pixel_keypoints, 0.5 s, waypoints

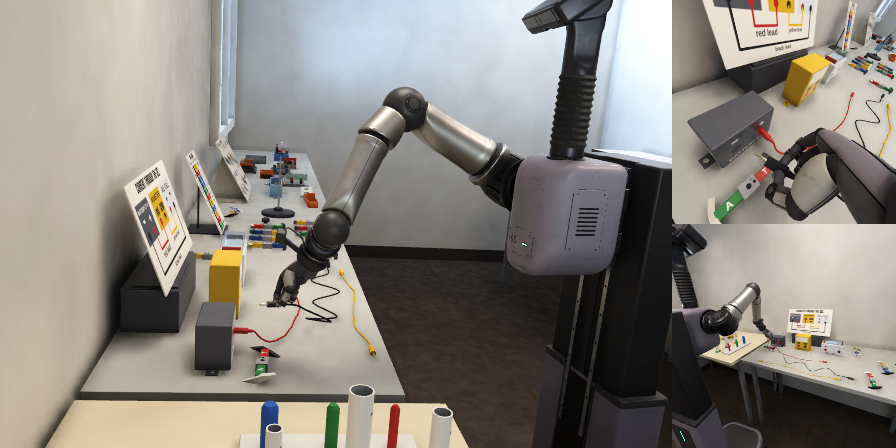R -119 168 1232, -39 90 -18, -31 6 95, 2, tips 15 28 90, 15 47 91, 5 37 53, -8 29 54. Base. Camera 568, 6 -97 -23

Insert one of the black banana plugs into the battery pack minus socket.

R452600503425682511426681507t501507497i501493496m500500501r500500500 B500500500
